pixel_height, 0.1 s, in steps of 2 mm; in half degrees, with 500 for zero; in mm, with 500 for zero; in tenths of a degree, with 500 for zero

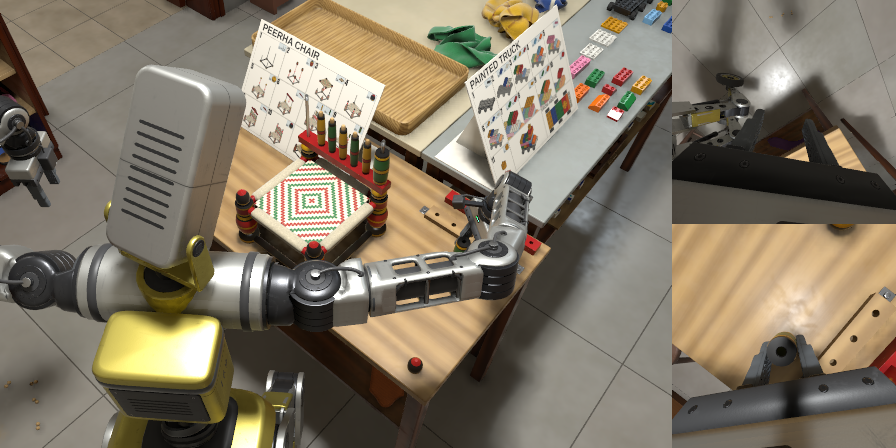R 296 1119 814, -34 94 -5, -15 0 99, 34. L -609 957 850, 0 100 0, 1 0 100, 54. Base. Camera 1899, 0 78 62, 100 0 0

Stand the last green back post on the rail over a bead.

R462246393500500500491 L048189471 B500500500
